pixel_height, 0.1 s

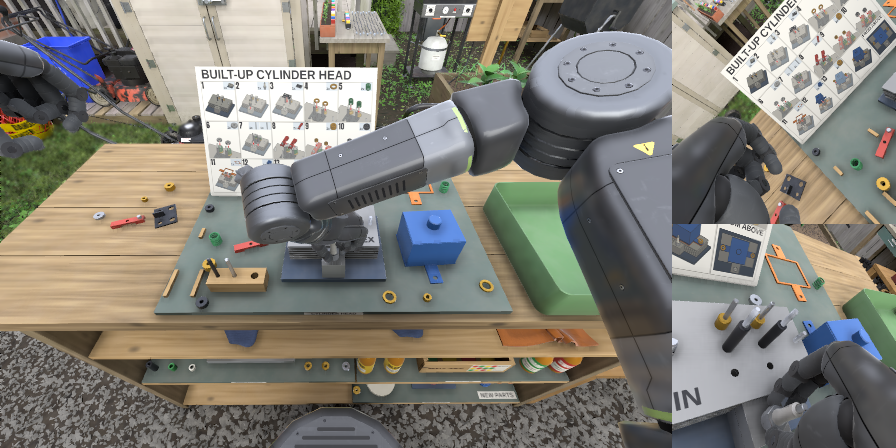R -4 405 310, 0 100 1, 72 0 70, 14, tips 13 31 124, 24 61 126, 5 59 124, -10 43 56, -22 42 51. L -332 175 296, -1 100 -1, -26 -1 -97, 17, tips 17 -24 106, 17 -70 108, 6 -44 74, -10 -40 66, -22 -39 59. Base. Head 0 45. Camera 495, 0 73 68, 100 0 0

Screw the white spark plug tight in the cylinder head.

R333249090499497499502t500500500i500502500m500502500r500500500l500500500 L058141320500500500501t500500500i500500500m500500500r500500500l500500500 B500500500
